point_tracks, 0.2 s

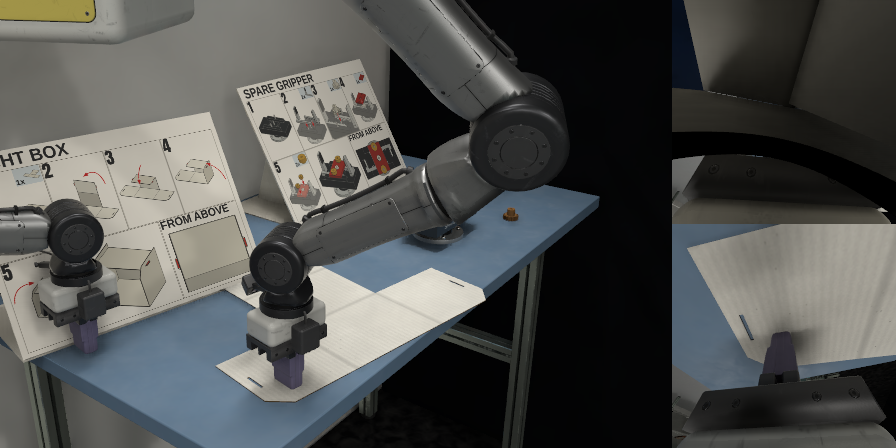R -64 202 1011, 0 92 38, 73 -26 64, 0. L -364 169 1093, -2 93 38, 73 -25 64, 0. Base. Camera 584, 0 -93 -38
0: (285.2, 293.9, 0.966)
1: (281.3, 376.3, 1.005)
2: (292.8, 370.5, 1.018)
10: (74.8, 264.6, 1.048)
11: (90.6, 337.0, 1.100)
12: (77.7, 341.8, 1.087)
base: (0.000, 0.000, 0.000)

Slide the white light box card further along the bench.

0: (290.3, 307.3, 0.969)
1: (289.3, 389.5, 1.007)
2: (300.7, 383.5, 1.020)
10: (67.8, 264.7, 1.054)
11: (81.1, 336.1, 1.107)
12: (68.0, 340.8, 1.094)
